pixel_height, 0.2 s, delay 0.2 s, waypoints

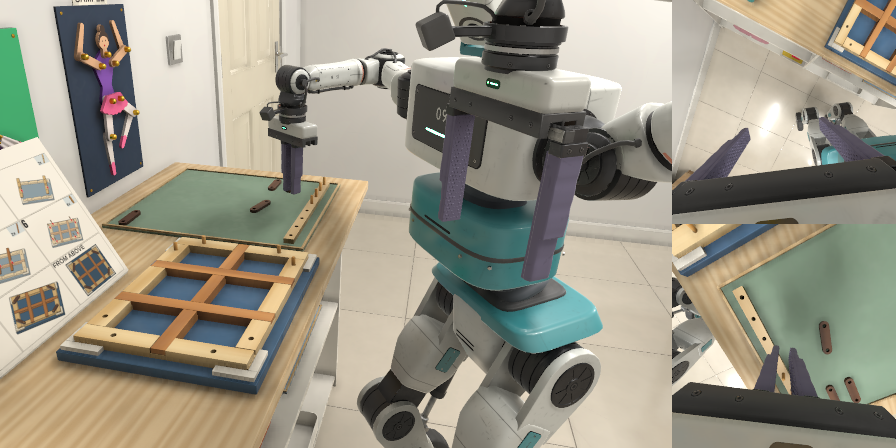R -94 452 1212, -1 100 -1, -70 0 72, 19. L 163 224 480, 0 100 0, -38 0 92, 128. Base. Camera 537, 1 41 91, 100 -3 0

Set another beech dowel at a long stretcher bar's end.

R310183072500500499500 L488234313500500500500 B500500500
